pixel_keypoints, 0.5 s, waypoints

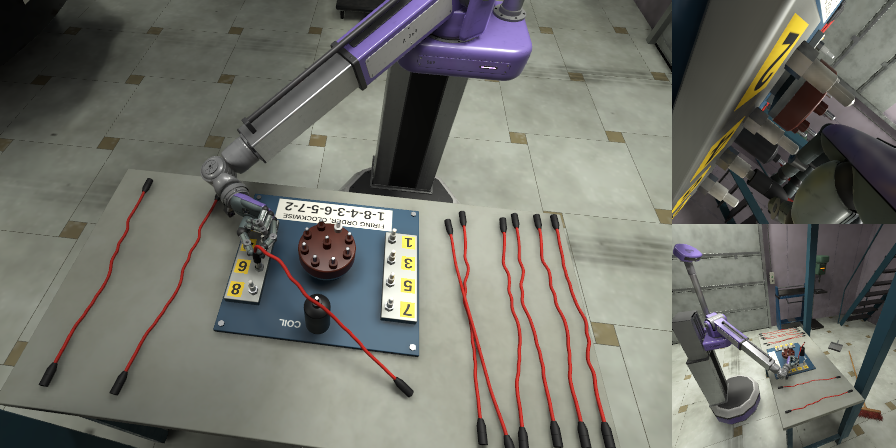R -174 58 851, -2 84 -54, 100 2 1, 7, tips 14 38 121, 23 61 122, 6 59 123, -8 28 66, -16 31 57. Base. Camera 823, 2 -57 -82

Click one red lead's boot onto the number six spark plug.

R426477509414544510424545510t510545466i495470487m498471483r500500497l500500499 B500500500
